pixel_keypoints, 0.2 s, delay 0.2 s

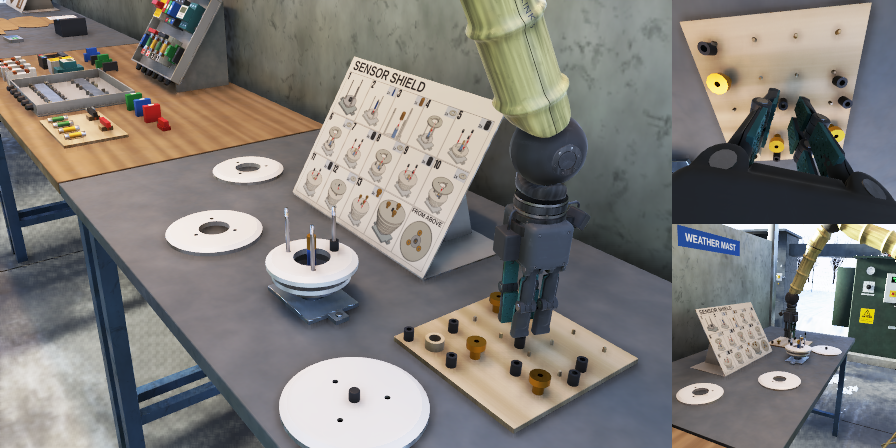R 248 120 899, 0 90 43, 22 42 -88, 24. Camera 555, 0 -90 -43

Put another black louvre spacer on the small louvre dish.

R696523505677630505693657505
